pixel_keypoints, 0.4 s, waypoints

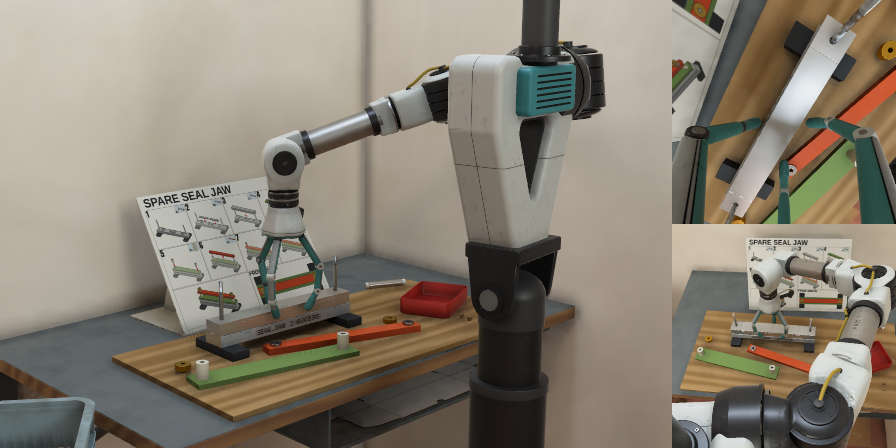R -101 162 2024, 0 98 22, 67 16 -72, 78, tips 0 -46 199, 39 22 200, -39 23 199. Base. Camera 674, 0 -98 -22

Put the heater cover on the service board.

R448536501435617499463631502t500506500i495497500m505498500 B500500500
